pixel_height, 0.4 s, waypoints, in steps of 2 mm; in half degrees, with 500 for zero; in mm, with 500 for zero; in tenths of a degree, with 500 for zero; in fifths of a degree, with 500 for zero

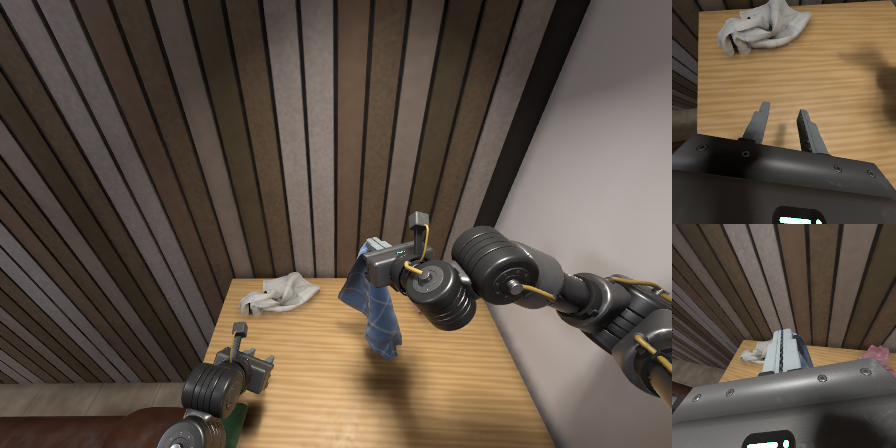R 76 397 441, -32 35 88, 94 0 34, 2. L -178 677 354, 13 75 65, 95 10 -30, 39. Base. Head 0 38. Camera 1611, 0 62 79, 100 0 0

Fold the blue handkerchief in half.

R373243607500500500498 L259356467499501501500 B500500500
